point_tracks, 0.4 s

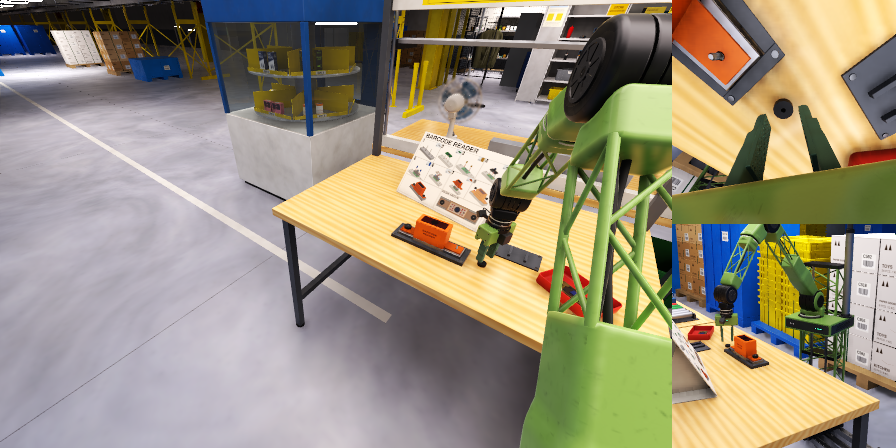R 492 114 932, 1 81 58, 91 -25 34, 37. Base. Camera 666, 0 -82 -58
0: (495.1, 228.3, 0.862)
1: (477.0, 259.9, 0.922)
2: (489.5, 254.8, 0.942)
base: (0.000, 0.000, 0.000)

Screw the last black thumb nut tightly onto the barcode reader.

0: (492.3, 234.9, 0.876)
1: (474.6, 265.6, 0.936)
2: (487.1, 260.5, 0.956)
